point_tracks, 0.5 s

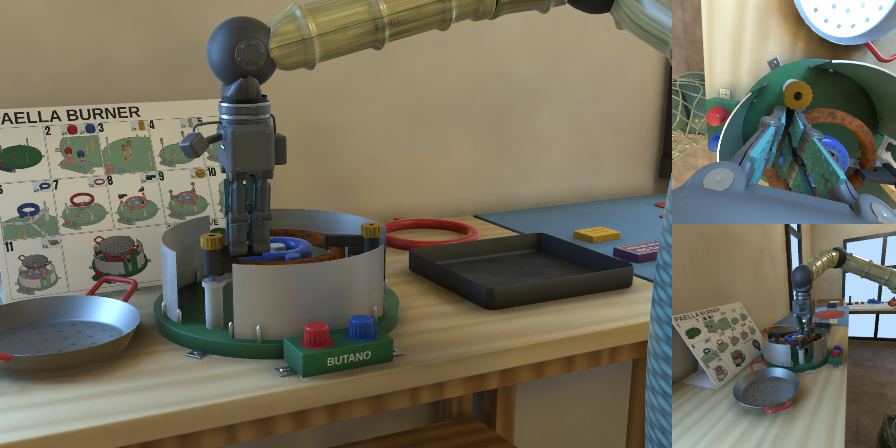R -112 18 1170, 0 97 24, -31 -23 92, 9. Base. Camera 406, 0 -97 -24
0: (244.5, 142.9, 1.142)
1: (249.5, 239.8, 1.157)
2: (244.2, 234.2, 1.184)
base: (0.000, 0.000, 0.000)

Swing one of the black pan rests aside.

0: (245.7, 146.5, 1.127)
1: (246.5, 243.8, 1.145)
2: (248.7, 239.8, 1.165)
